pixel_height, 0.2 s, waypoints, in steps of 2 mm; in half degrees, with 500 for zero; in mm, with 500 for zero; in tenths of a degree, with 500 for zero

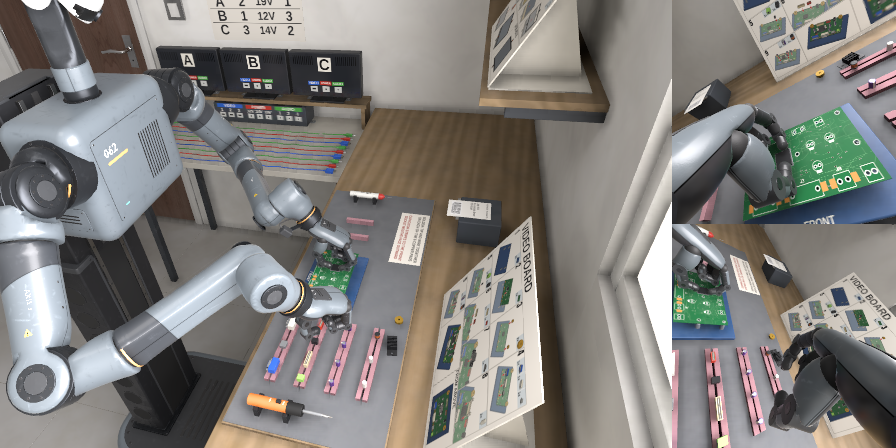R -62 709 589, 0 100 0, 87 0 49, 16, tips 17 24 108, 26 69 109, 6 44 75, -13 41 67. L -52 809 864, -2 99 -11, -100 -1 9, 7, tips 18 -30 108, 25 -62 109, 6 -44 64, -13 -42 57. Base. Camera 1653, -4 61 79, 100 6 0

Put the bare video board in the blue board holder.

R326327472499499500501t500499500i500501500m500501500r500500500 L335269420500500500493t501492497i500507496m500500500r500500501 B500500500
